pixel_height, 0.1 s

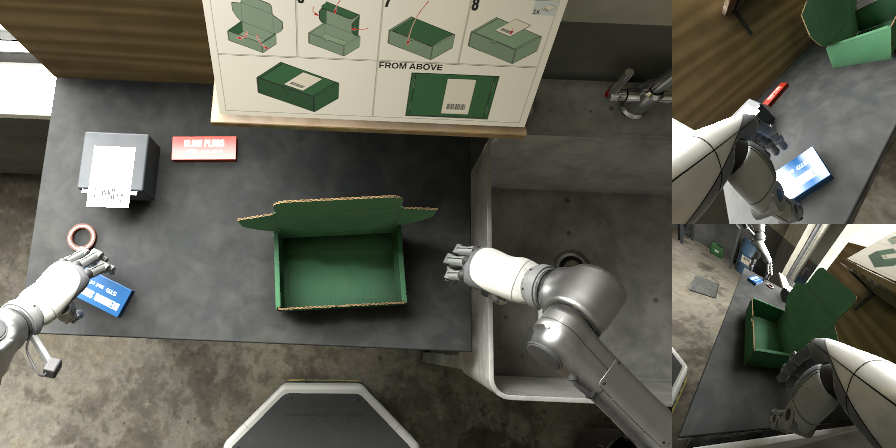R 235 963 96, 0 100 0, -86 0 51, 40, tips 14 23 134, 25 79 136, 6 79 135, -11 80 131. L -428 1029 88, 1 100 2, -43 2 -90, 76, tips 11 -5 134, 25 -97 135, 6 -97 135, -11 -98 131. Base. Camera 1079, 1 98 20, 100 -1 0

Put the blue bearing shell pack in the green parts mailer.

R471283116500500500499t500500500i500500499 L095291033500498500499t500500500i500500500m500500500r500500500 B500500500
